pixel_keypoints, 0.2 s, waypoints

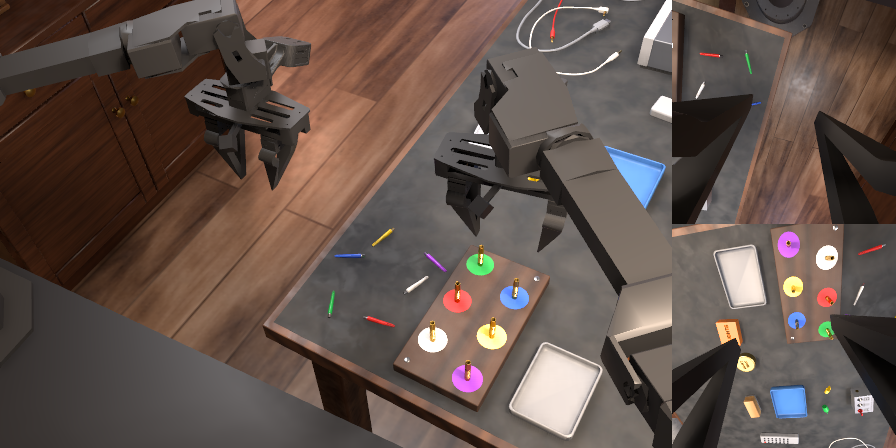R 185 8 787, 14 66 73, -89 -24 39, 66. L -94 -62 898, 9 72 69, -85 -31 43, 46. Camera 853, -11 -65 -75

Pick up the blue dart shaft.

R675386500 L427320532426422534464454524
